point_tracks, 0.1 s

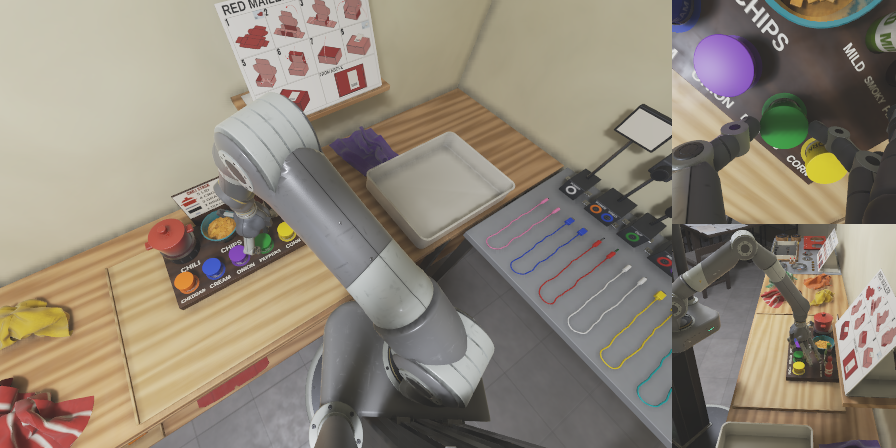R -254 51 939, 0 50 86, 22 -84 49, 55, tips 0 -40 176, 30 115 165, 0 38 178, -30 116 164. Base. Camera 921, 0 -51 -86
0: (250.9, 219.7, 0.835)
1: (256.1, 247.7, 0.921)
2: (264.0, 228.6, 0.957)
3: (0.000, -0.040, 0.176)
4: (0.030, 0.115, 0.165)
5: (0.000, 0.038, 0.178)
6: (-0.030, 0.116, 0.164)
base: (0.000, 0.000, 0.000)

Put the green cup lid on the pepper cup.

0: (250.8, 219.6, 0.835)
1: (256.0, 247.5, 0.920)
2: (263.9, 228.5, 0.957)
4: (0.030, 0.116, 0.164)
5: (0.000, 0.039, 0.178)
